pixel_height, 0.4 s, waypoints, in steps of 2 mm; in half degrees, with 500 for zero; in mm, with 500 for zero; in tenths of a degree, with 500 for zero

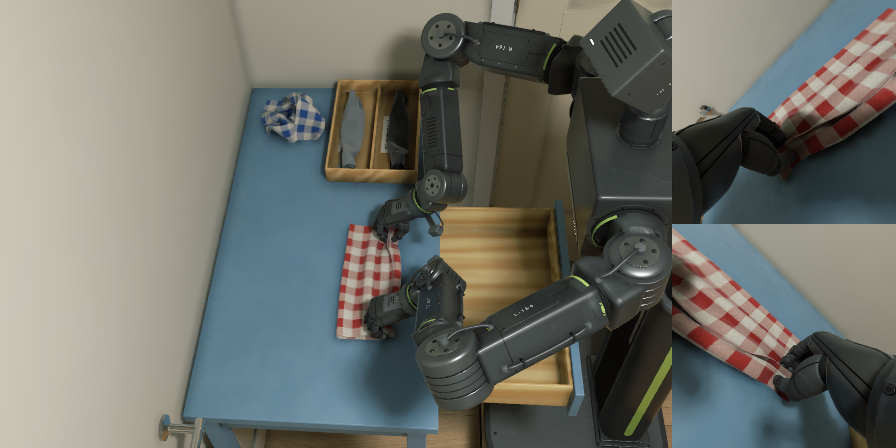R 14 1361 989, -6 100 1, -99 -6 16, 3, tips 13 35 102, 17 51 105, 4 52 104, -11 49 102, -23 49 92. L -9 1361 781, -6 100 1, 100 6 -8, 2, tips 14 -35 103, 17 -49 105, 4 -50 104, -11 -48 103, -23 -48 92. Base. Camera 2154, -6 79 60, 100 8 0

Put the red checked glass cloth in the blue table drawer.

R390233404500500500497t501510496i500494498m500496499r500498500l500500500 L383319404500500500498t501489496i500508498m500503499r500502500l500500500 B500500500
